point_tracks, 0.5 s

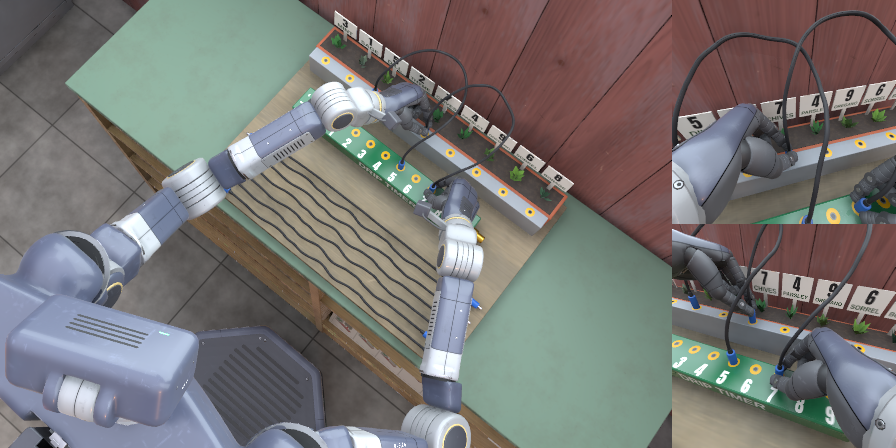R 198 -67 1374, -38 -17 91, 63 -77 12, 0, tips 20 38 125, 16 60 127, 7 44 65, -10 42 58, -22 41 52. L 179 -198 1360, 52 47 71, -58 81 -12, 0, tips 19 -37 124, 16 -54 126, 6 -44 67, -10 -42 59, -21 -40 54. Base. Camera 1363, 1 -28 -96
0: (465.5, 197.8, 1.265)
1: (429.7, 193.5, 1.373)
2: (435.7, 186.0, 1.375)
3: (0.020, 0.038, 0.125)
4: (0.016, 0.060, 0.127)
5: (0.007, 0.044, 0.065)
6: (-0.010, 0.042, 0.058)
7: (-0.022, 0.041, 0.052)
10: (397.0, 87.8, 1.275)
11: (421.3, 128.5, 1.359)
12: (426.9, 120.6, 1.361)
13: (0.019, -0.037, 0.124)
14: (0.016, -0.054, 0.126)
15: (0.006, -0.044, 0.067)
16: (-0.010, -0.042, 0.059)
17: (-0.021, -0.040, 0.054)
base: (0.000, 0.000, 0.000)

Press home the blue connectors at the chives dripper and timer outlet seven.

0: (468.0, 194.6, 1.258)
1: (430.4, 192.9, 1.366)
2: (438.9, 182.3, 1.369)
3: (0.019, 0.032, 0.125)
4: (0.016, 0.065, 0.127)
5: (0.007, 0.044, 0.067)
6: (-0.010, 0.042, 0.060)
7: (-0.021, 0.040, 0.054)
10: (399.7, 88.3, 1.278)
11: (421.2, 130.6, 1.363)
12: (428.3, 120.7, 1.367)
13: (0.013, -0.032, 0.125)
14: (0.015, -0.062, 0.126)
15: (0.006, -0.043, 0.073)
16: (-0.010, -0.040, 0.066)
17: (-0.021, -0.040, 0.059)
